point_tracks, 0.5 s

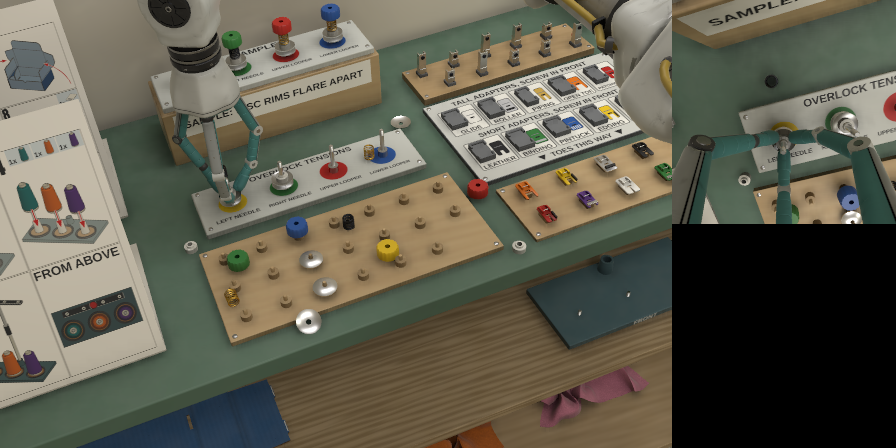R -144 -48 1071, 9 71 70, 91 23 -35, 13, tips 0 -13 199, 11 7 199, -12 7 199. Base. Camera 732, -9 -71 -70
0: (210.2, 115.8, 0.987)
1: (217.1, 184.7, 1.077)
2: (238.6, 190.0, 1.065)
3: (0.000, -0.013, 0.199)
4: (0.011, 0.007, 0.199)
5: (-0.012, 0.007, 0.199)
base: (0.000, 0.000, 0.000)

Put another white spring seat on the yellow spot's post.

0: (210.2, 115.9, 0.987)
1: (215.3, 184.3, 1.078)
2: (240.6, 190.6, 1.065)
3: (0.000, -0.017, 0.199)
4: (0.014, 0.008, 0.199)
5: (-0.014, 0.009, 0.199)
